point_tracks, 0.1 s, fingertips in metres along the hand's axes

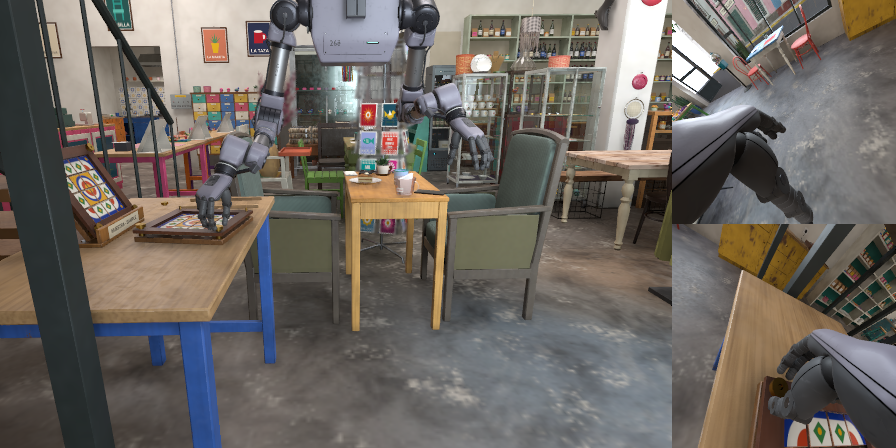R -332 -1 1212, 0 96 28, -47 25 -85, 33, tips 15 23 124, 23 71 125, 5 71 125, -11 40 66, -27 38 59. L 390 -184 1306, 1 96 27, -52 -23 82, 96, tips 15 12 123, 26 -105 124, 5 -106 125, -16 -106 122, -40 -102 103. Base. Camera 1162, -1 -96 -27
0: (213.8, 180.6, 1.178)
1: (223.8, 220.2, 1.235)
2: (210.6, 224.9, 1.189)
3 thumb: (0.015, 0.023, 0.124)
4 index: (0.023, 0.071, 0.125)
5 middle: (0.005, 0.071, 0.125)
6 ring: (-0.011, 0.040, 0.066)
7 little: (-0.027, 0.038, 0.059)
10: (466.1, 122.1, 1.274)
11: (449.0, 160.5, 1.354)
12: (478.3, 164.8, 1.259)
13 thumb: (0.015, 0.012, 0.123)
14 index: (0.026, -0.105, 0.124)
15 middle: (0.005, -0.106, 0.125)
16 ring: (-0.016, -0.106, 0.122)
17 little: (-0.040, -0.102, 0.103)
base: (0.000, 0.000, 0.000)

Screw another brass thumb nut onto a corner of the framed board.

0: (213.2, 180.5, 1.178)
1: (219.6, 220.1, 1.237)
2: (214.5, 225.2, 1.185)
4 index: (0.022, 0.071, 0.125)
6 ring: (-0.012, 0.040, 0.065)
10: (466.0, 122.1, 1.274)
11: (449.0, 160.6, 1.354)
12: (478.2, 164.8, 1.258)
